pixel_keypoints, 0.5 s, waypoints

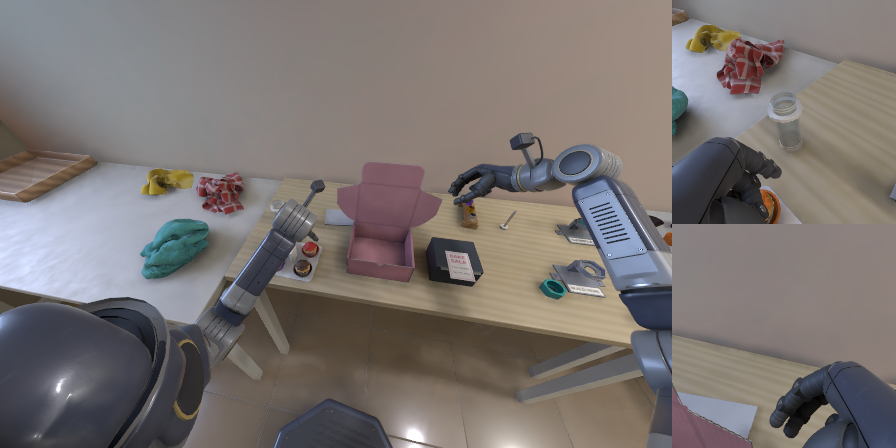R 321 -76 594, -56 52 65, 18 -69 70, 26, tips 15 26 124, 23 67 125, 6 67 125, -10 40 66, -21 39 59. L -106 20 678, 29 40 87, 81 38 -44, 64, tips 15 7 125, 15 -101 125, 7 -44 74, -10 -40 66, -22 -39 60. Base. Camera 578, 0 -71 -70

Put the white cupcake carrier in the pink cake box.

R666409500621466495617447505t500500500i500500500m500499500r500500500l501500501 L435498387463528430437520396t500499500i500500500m500500500r500500500l500500500 B500500500
